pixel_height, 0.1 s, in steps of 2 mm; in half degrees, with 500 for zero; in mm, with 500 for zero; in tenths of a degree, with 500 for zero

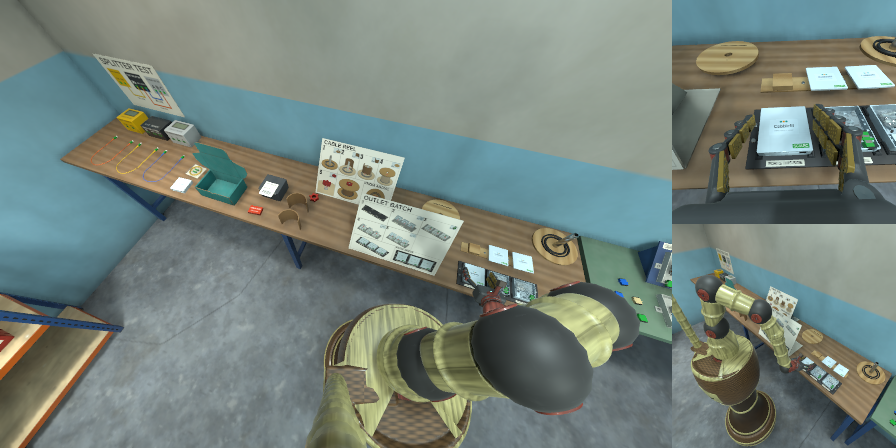R 627 972 307, 28 56 78, 94 -1 -34, 93. Base. Camera 1879, 0 86 50, 100 0 0

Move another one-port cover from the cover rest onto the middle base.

R485268468500500500500 B500500500
